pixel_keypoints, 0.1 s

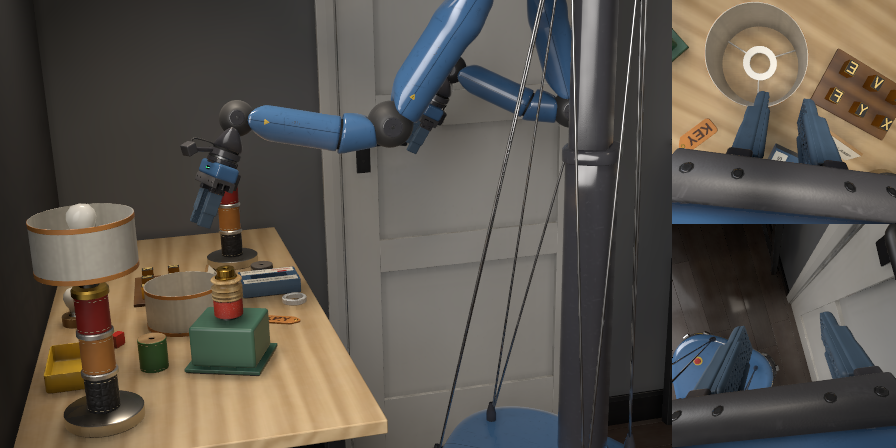R 199 -216 2340, -45 82 35, -11 -44 89, 68. L -280 -9 1828, -34 94 3, -50 -21 84, 30. Base. Camera 659, -4 -96 -26

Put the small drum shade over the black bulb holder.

R595319500576388498570368502 L389436482361513479371521479 B500500500
